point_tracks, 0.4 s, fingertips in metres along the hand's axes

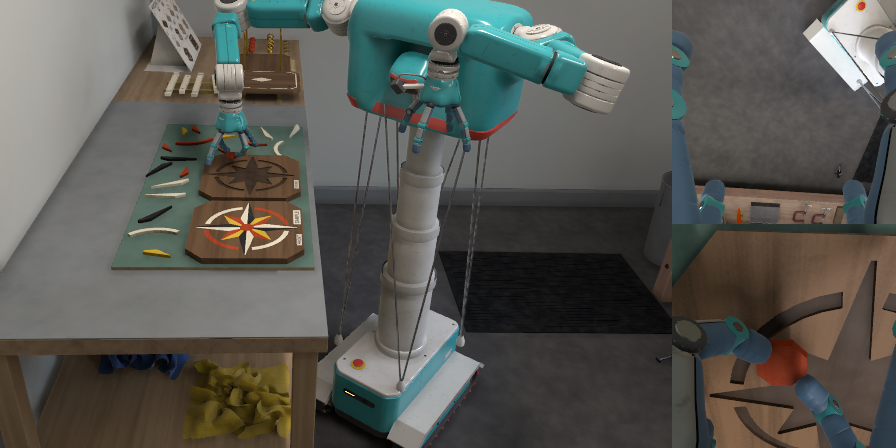R -280 -188 1777, -4 87 50, 78 34 -53, 25, tips 0 -19 111, 85 0 117, 0 19 111, -85 0 117. L 198 -176 1328, -5 86 50, -82 -32 47, 126, tips 0 73 123, 73 0 123, 0 -73 123, -73 0 123. Base. Camera 793, 5 -86 -50
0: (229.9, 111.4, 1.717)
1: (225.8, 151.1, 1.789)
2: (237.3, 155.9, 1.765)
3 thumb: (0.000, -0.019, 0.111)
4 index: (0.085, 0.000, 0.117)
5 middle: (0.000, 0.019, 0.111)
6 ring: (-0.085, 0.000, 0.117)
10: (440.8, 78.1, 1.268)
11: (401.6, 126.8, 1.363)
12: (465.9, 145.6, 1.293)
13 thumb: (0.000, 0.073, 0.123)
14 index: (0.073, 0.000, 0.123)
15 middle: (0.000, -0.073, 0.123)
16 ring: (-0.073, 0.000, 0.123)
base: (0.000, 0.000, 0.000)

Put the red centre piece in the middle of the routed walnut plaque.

0: (246.2, 120.4, 1.679)
1: (243.4, 161.5, 1.747)
2: (251.4, 165.0, 1.731)
3 thumb: (0.000, -0.017, 0.110)
5 middle: (0.000, 0.016, 0.109)
10: (440.9, 78.2, 1.268)
11: (401.7, 126.8, 1.363)
12: (466.0, 145.7, 1.293)
